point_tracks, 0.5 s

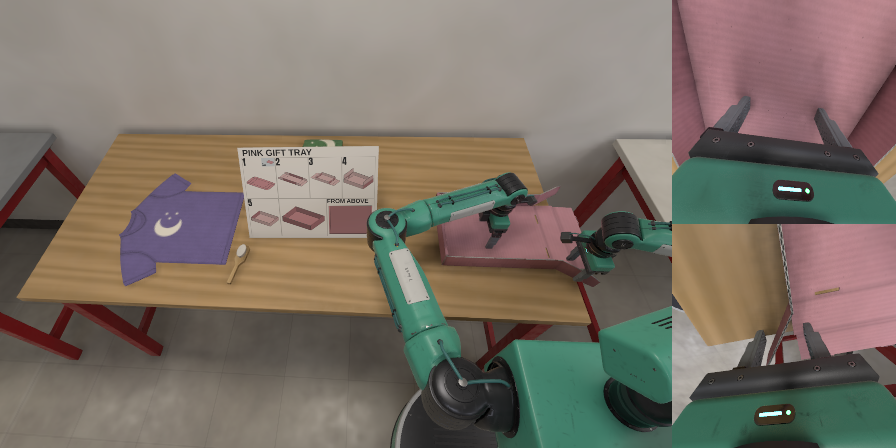R 694 127 1022, 5 54 84, 6 -84 53, 56. L 487 25 1141, 4 58 81, -5 82 -58, 96. Base. Camera 1777, -4 -58 -81
0: (598.2, 247.0, 0.921)
1: (578.1, 278.8, 1.002)
2: (570.2, 255.1, 1.042)
10: (497.7, 207.9, 1.043)
11: (489.0, 245.8, 1.108)
12: (482.0, 216.2, 1.174)
base: (0.000, 0.000, 0.000)

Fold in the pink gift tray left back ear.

0: (597.3, 246.8, 0.924)
1: (577.3, 278.5, 1.005)
2: (569.6, 254.9, 1.046)
10: (496.2, 210.8, 1.054)
11: (487.8, 248.3, 1.118)
12: (480.9, 218.8, 1.185)
